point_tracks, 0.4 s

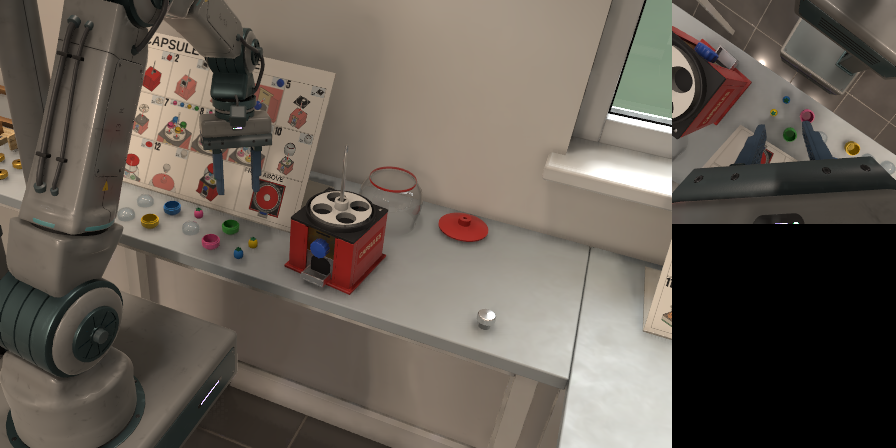R -165 -65 1134, -2 91 42, -96 10 -27, 48. Base. Camera 718, 7 -83 -56
0: (234.0, 114.8, 1.083)
1: (257.1, 182.4, 1.143)
2: (216.8, 185.9, 1.125)
base: (0.000, 0.000, 0.000)

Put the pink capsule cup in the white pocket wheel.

0: (207.1, 149.9, 1.103)
1: (228.9, 214.2, 1.166)
2: (188.9, 213.9, 1.157)
